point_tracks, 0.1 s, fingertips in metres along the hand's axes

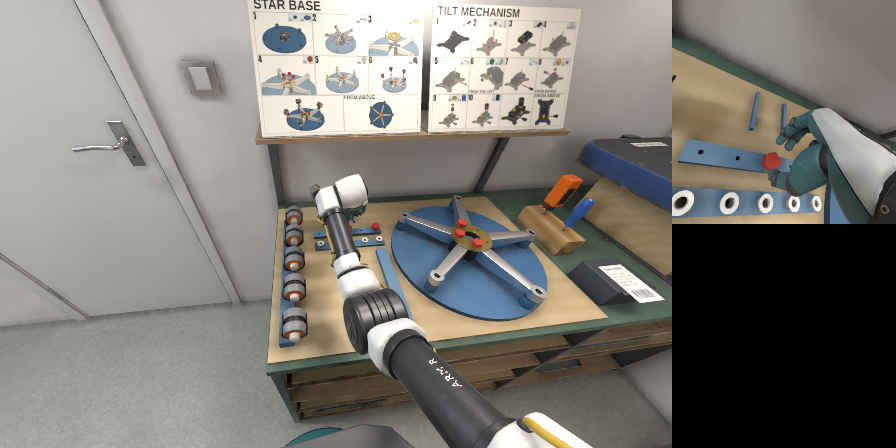R 41 -10 805, -3 74 67, 20 -66 73, 34, tips 15 22 125, 24 71 125, 6 71 125, -10 40 66, -22 39 59. Base. Head -13 35. Camera 607, 3 -74 -67
0: (349.4, 190.9, 0.724)
1: (345.7, 225.4, 0.785)
2: (348.3, 215.1, 0.825)
3 thumb: (0.015, 0.022, 0.125)
4 index: (0.024, 0.071, 0.125)
5 middle: (0.006, 0.071, 0.125)
6 ring: (-0.010, 0.040, 0.066)
7 little: (-0.022, 0.039, 0.059)
base: (0.000, 0.000, 0.000)
head: (-0.222, 0.614)

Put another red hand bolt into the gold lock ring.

0: (349.5, 192.1, 0.726)
1: (345.8, 226.3, 0.788)
2: (348.3, 216.0, 0.827)
5 middle: (0.006, 0.072, 0.125)
7 little: (-0.021, 0.039, 0.059)
